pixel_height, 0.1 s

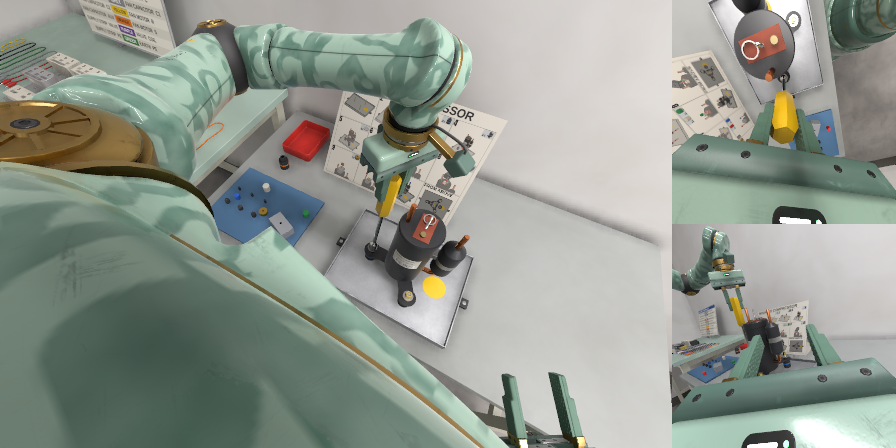R 289 450 -1, -3 -25 97, 100 -1 3, 60. L 95 369 290, 0 100 0, -89 0 -46, 29. Base. Head 44 59. Camera 665, 0 86 51, 100 0 0

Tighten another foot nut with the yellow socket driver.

R533383215 L389190296499500500497 B500500500 E499500
